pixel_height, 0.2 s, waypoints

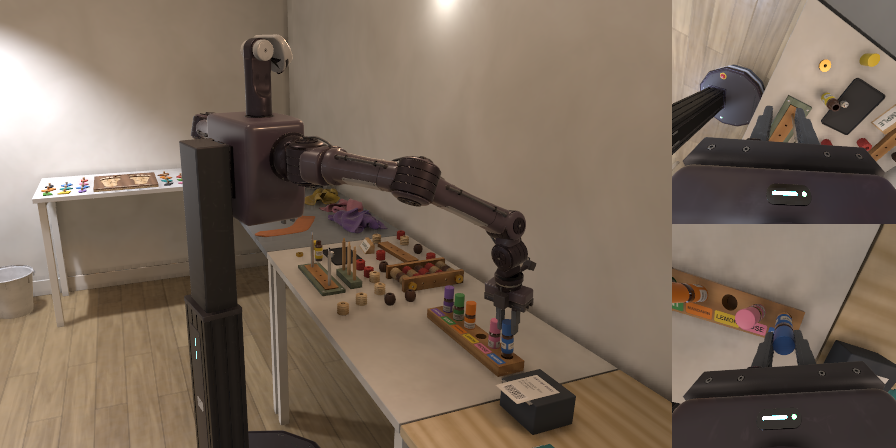R 439 690 1322, 10 99 10, 69 0 -72, 28. L -179 620 2037, 0 100 0, 72 0 69, 32. Base. Camera 809, 0 30 95, 100 0 0

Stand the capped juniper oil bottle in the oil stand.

R506327116500500500472 L287218190 B500500500
